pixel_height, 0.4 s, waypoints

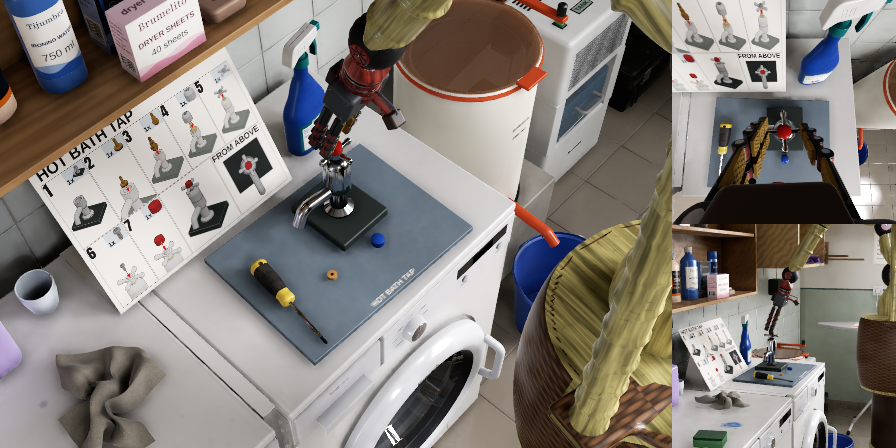R -51 1066 1002, -26 93 24, 67 0 74, 50. Camera 1296, -4 79 61, 100 5 0

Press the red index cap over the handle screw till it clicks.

R353122286500500500500
